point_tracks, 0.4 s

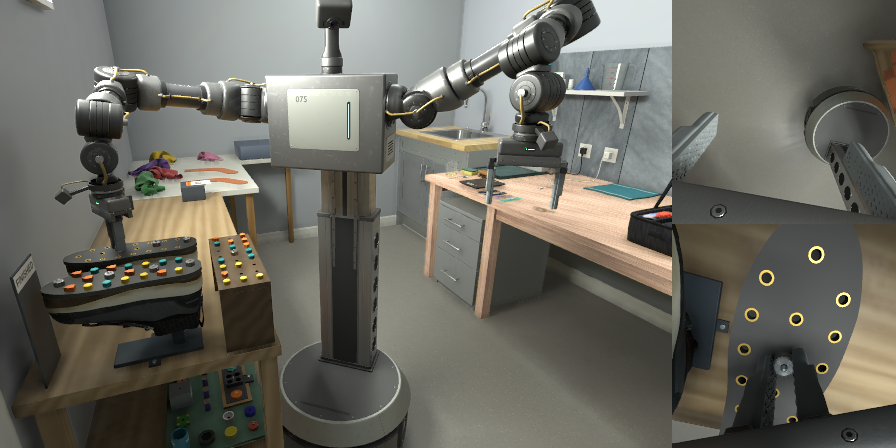R -512 48 955, 1 94 34, -76 -22 62, 16. L 376 -49 825, 1 94 34, -95 -10 31, 110. Base. Camera 569, -1 -94 -34
0: (107.2, 194.1, 0.914)
1: (120.7, 245.2, 0.944)
2: (114.2, 241.5, 0.966)
10: (529.0, 139.4, 0.784)
11: (486.1, 196.4, 0.845)
12: (555.6, 201.7, 0.805)
base: (0.000, 0.000, 0.000)

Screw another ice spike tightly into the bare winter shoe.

0: (107.1, 194.1, 0.914)
1: (124.5, 245.2, 0.944)
2: (110.5, 241.5, 0.966)
10: (528.9, 139.3, 0.784)
11: (486.0, 196.3, 0.845)
12: (555.5, 201.6, 0.805)
